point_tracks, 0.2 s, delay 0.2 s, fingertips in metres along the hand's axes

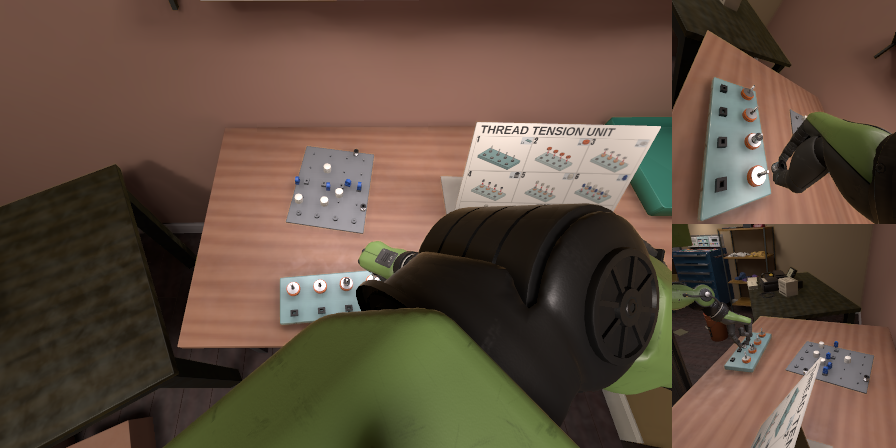R 91 109 707, 10 33 94, -82 -50 26, 4, tips 15 33 124, 16 59 126, 7 44 63, -10 42 56. Base. Head -40 62. Camera 785, 0 -47 -88
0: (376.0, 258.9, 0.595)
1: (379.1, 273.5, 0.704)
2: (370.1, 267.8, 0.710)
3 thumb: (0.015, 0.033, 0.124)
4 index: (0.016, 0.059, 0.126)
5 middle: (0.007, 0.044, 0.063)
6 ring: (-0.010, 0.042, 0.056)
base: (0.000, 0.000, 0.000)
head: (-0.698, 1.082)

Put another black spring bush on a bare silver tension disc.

0: (376.8, 260.3, 0.596)
1: (379.1, 274.2, 0.706)
2: (371.6, 269.4, 0.711)
3 thumb: (0.016, 0.043, 0.121)
4 index: (0.018, 0.047, 0.121)
head: (-0.697, 1.082)
